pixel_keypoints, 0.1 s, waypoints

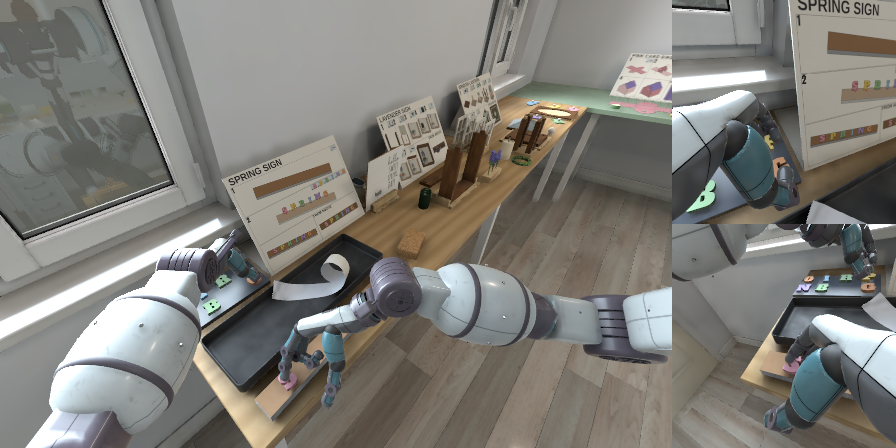R -57 301 567, -25 97 -7, -83 -18 53, 55, tips 21 6 153, 22 108 155, 8 55 93. L -226 114 797, 48 43 76, 64 43 -64, 25, tips 24 -27 133, 25 -89 136, 9 -54 93. Base. Camera 633, -3 -80 -60

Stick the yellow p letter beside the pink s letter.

R486645504487753503455723507t500500500i498502499m499500500 L369539587406567580400555577t500500500i500500500m500500499 B500500500
